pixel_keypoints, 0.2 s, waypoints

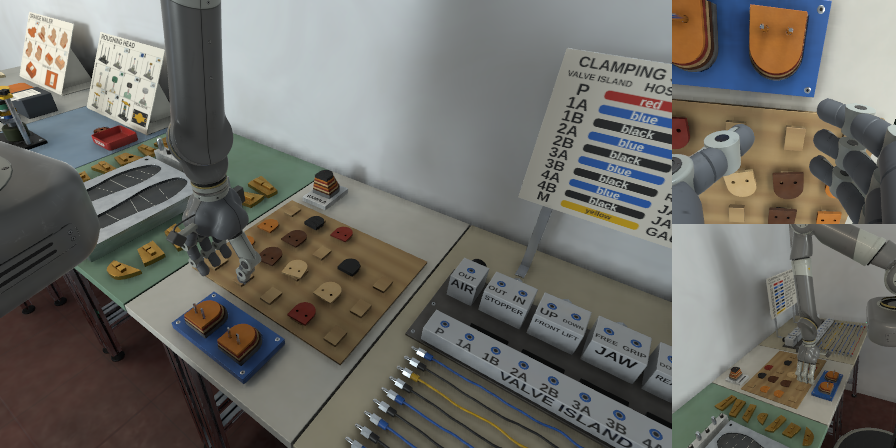R -212 81 812, -1 78 63, -83 -36 43, 55, tips 0 -40 175, 30 38 178, 0 38 178, -30 37 178. Base. Camera 1451, 1 -80 -60

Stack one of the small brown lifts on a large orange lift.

R401470554422549552397531545t500500500i500500500m500500500r500500500 B500500500
